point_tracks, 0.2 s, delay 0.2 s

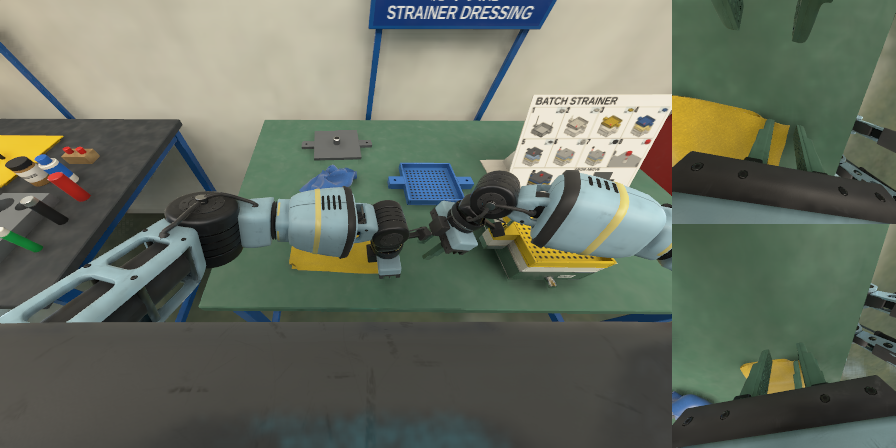R 230 61 574, -29 55 78, 8 83 -55, 35. L 133 120 596, 17 57 80, 0 81 -58, 28. Base. Head 0 54. Camera 572, 0 -58 -81
0: (458.8, 220.4, 0.480)
1: (421.7, 237.4, 0.589)
2: (428.1, 256.4, 0.558)
10: (385.6, 245.8, 0.499)
11: (386.1, 276.5, 0.582)
12: (383.7, 259.7, 0.610)
base: (0.000, 0.000, 0.000)
head: (-0.001, 0.950)

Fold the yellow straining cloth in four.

0: (458.9, 220.4, 0.480)
1: (421.7, 237.3, 0.589)
2: (428.1, 256.4, 0.558)
10: (385.3, 246.6, 0.502)
11: (385.9, 277.0, 0.585)
12: (383.5, 260.2, 0.613)
head: (-0.003, 0.950)
